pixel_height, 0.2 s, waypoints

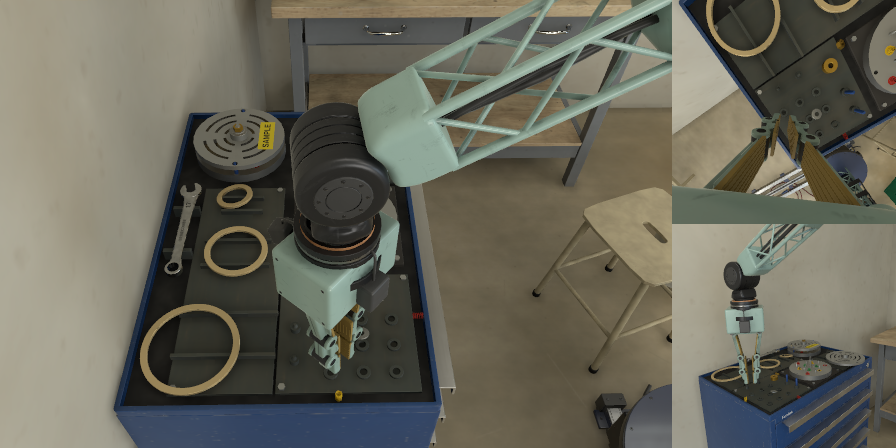R 1 684 387, 0 100 1, 64 -1 77, 17. Camera 763, 0 74 67, 100 0 0

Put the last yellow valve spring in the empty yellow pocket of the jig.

R337375058499500500500
